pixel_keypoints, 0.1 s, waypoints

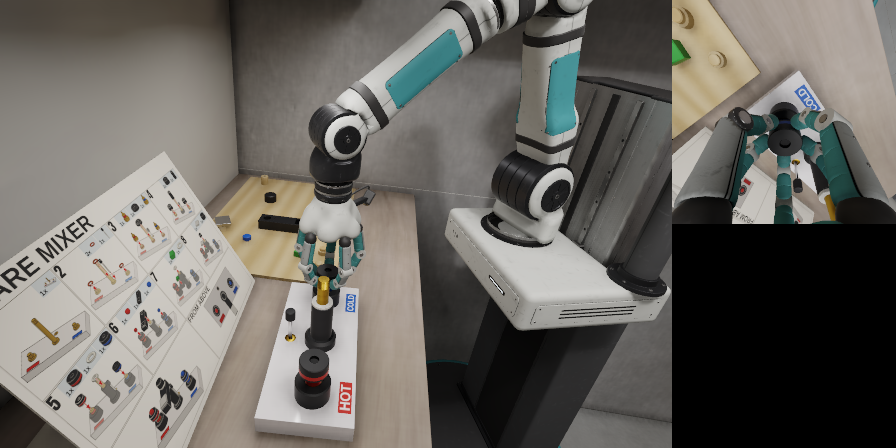R -15 86 692, -7 87 48, -10 47 -87, 34, tips 0 -24 146, 25 -7 146, 15 21 147, -15 20 147, -22 -8 147. Base. Camera 501, 7 -87 -48

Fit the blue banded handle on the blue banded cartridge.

R495484501492565491489583512t501529482i462512471m477466470r524469472l537513472 B500500500
